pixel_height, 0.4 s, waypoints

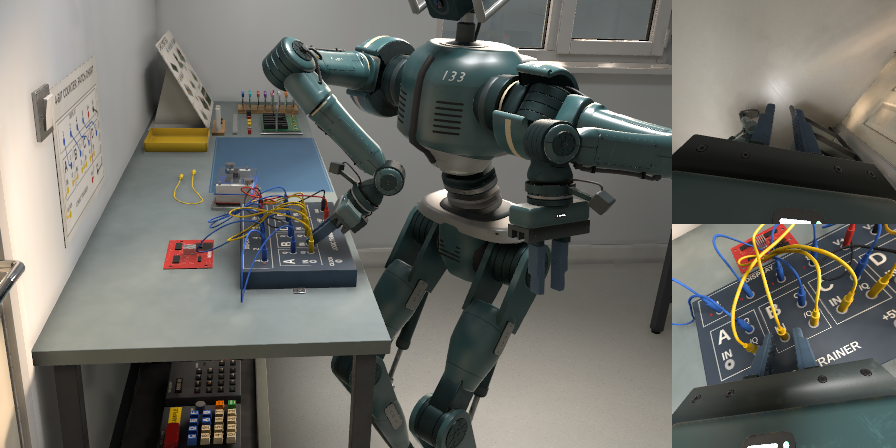R -25 571 1391, -72 69 10, 14 1 99, 26. L 328 449 944, 8 99 -15, -91 1 -41, 26. Base. Camera 628, 1 36 93, 100 -4 0

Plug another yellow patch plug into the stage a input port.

R331216105499508492500 L547282180
